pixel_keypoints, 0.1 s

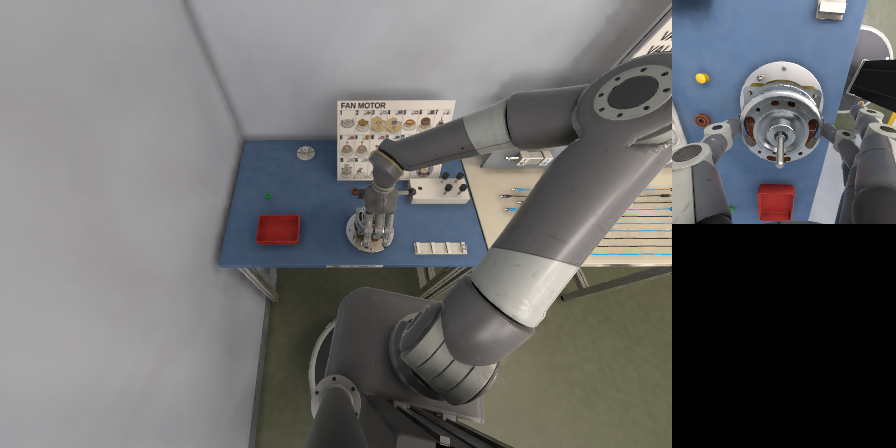R 127 -22 873, -1 48 88, 1 88 -48, 108, tips 0 -71 176, 30 95 176, 0 61 178, -30 95 176. Base. Camera 873, 0 -47 -88

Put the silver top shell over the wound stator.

R542459501535464503538516497t500497501i500500500m500503500r500501500
